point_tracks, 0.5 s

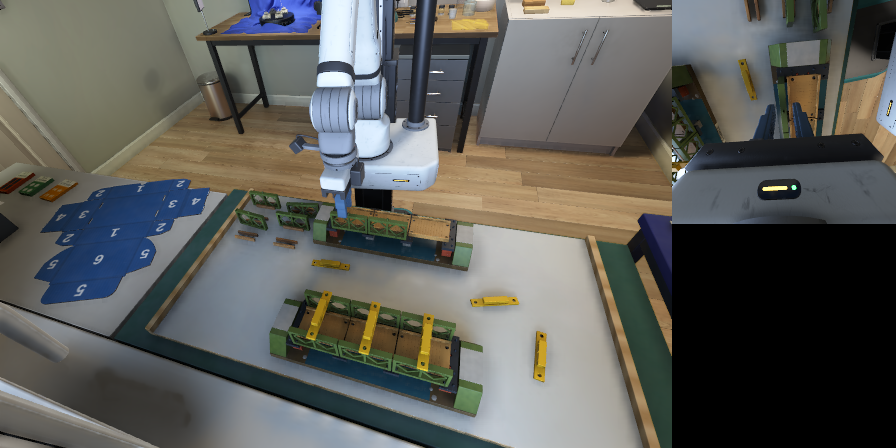R 19 -37 686, 10 69 72, 29 -71 64, 25. Camera 599, -10 -69 -72
0: (338.7, 160.5, 0.600)
1: (340.7, 213.0, 0.672)
2: (346.3, 199.2, 0.700)

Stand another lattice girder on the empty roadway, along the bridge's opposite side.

0: (296.2, 152.4, 0.634)
1: (302.4, 203.2, 0.706)
2: (309.3, 190.5, 0.735)
